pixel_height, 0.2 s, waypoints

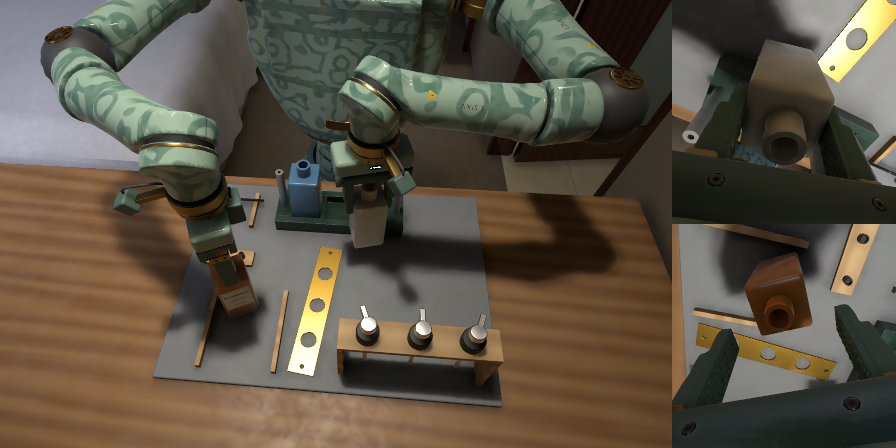R -169 531 324, 0 100 -1, -34 1 94, 76. L 44 547 428, 0 100 -1, -98 0 -17, 52. Base. Camera 695, -1 82 58, 100 1 0

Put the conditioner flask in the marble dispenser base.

R223252165 L357186156500448501490
